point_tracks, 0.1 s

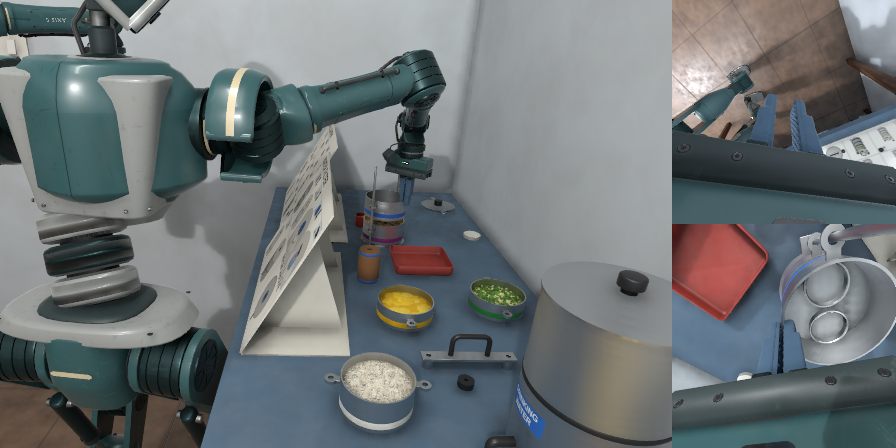R 181 -62 1217, -6 92 38, -83 -26 49, 2. L -556 -289 1178, -5 93 37, 66 -25 71, 18. Base. Camera 521, 5 -93 -38
0: (409.3, 155.0, 1.171)
1: (407.6, 200.6, 1.211)
2: (399.9, 198.6, 1.222)
10: (110.7, 59.6, 1.134)
11: (124.1, 108.9, 1.192)
12: (109.3, 110.0, 1.165)
base: (0.000, 0.000, 0.000)

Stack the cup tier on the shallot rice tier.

0: (408.9, 160.3, 1.176)
1: (406.8, 205.4, 1.217)
2: (399.8, 203.6, 1.227)
10: (110.5, 59.6, 1.134)
11: (123.9, 108.9, 1.191)
12: (109.1, 109.9, 1.165)
